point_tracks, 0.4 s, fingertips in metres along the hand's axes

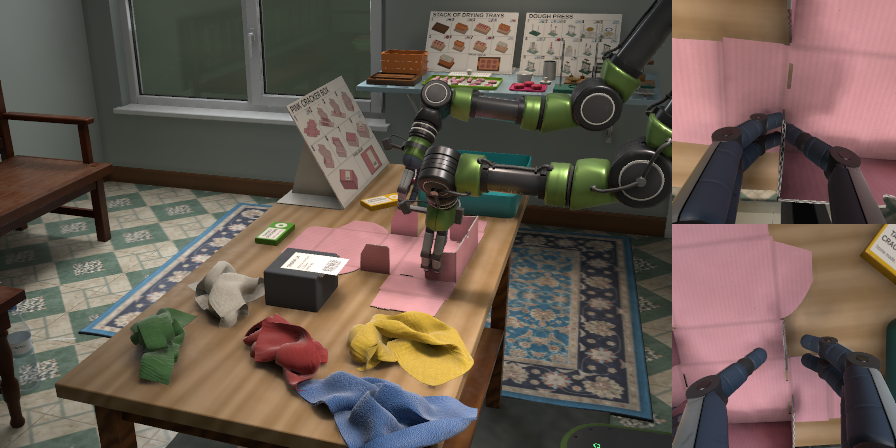R 160 -58 1740, -19 89 43, 36 -34 87, 37, tips 0 -28 145, 12 26 147, -12 26 146. L 200 83 1537, -8 91 40, 37 -35 86, 0, tips 0 6 142, 12 -8 146, -12 -7 145. Base. Camera 1466, -2 -93 -37
0: (416.2, 150.0, 1.689)
1: (400.6, 202.0, 1.715)
2: (407.6, 194.3, 1.765)
3 thumb: (0.000, -0.028, 0.145)
4 index: (0.012, 0.026, 0.147)
5 middle: (-0.012, 0.026, 0.146)
10: (441.1, 209.4, 1.488)
11: (434.1, 261.5, 1.545)
12: (431.6, 265.4, 1.528)
13 thumb: (0.000, 0.006, 0.142)
14 index: (0.012, -0.008, 0.146)
15 middle: (-0.012, -0.007, 0.145)
base: (0.000, 0.000, 0.000)

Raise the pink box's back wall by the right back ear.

0: (415.6, 153.7, 1.693)
1: (400.1, 205.3, 1.722)
2: (407.0, 197.6, 1.769)
3 thumb: (0.000, -0.026, 0.145)
4 index: (0.012, 0.024, 0.147)
5 middle: (-0.012, 0.024, 0.146)
10: (441.8, 213.6, 1.490)
11: (433.8, 265.1, 1.548)
12: (431.2, 269.0, 1.530)
13 thumb: (0.000, -0.020, 0.126)
14 index: (0.012, 0.017, 0.133)
15 middle: (-0.012, 0.018, 0.133)
